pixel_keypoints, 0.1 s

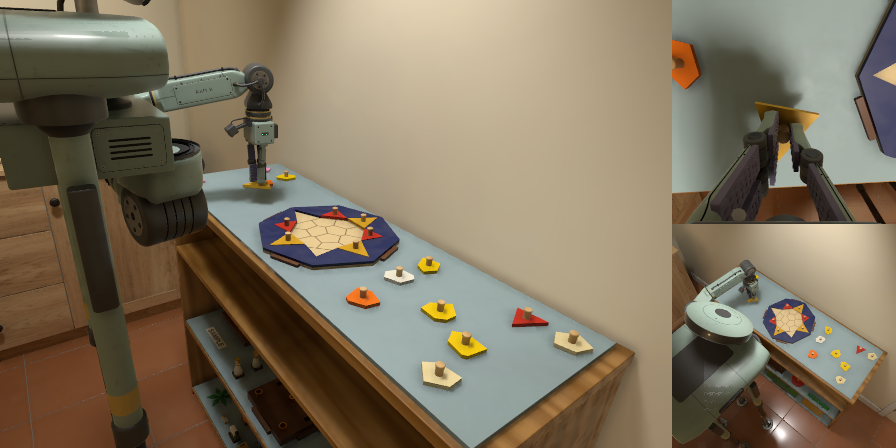R -201 -127 1174, -5 91 41, 51 38 -77, 11. Base. Camera 457, 5 -91 -41

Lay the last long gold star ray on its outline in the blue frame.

R433363479434430477434434481 B500500500
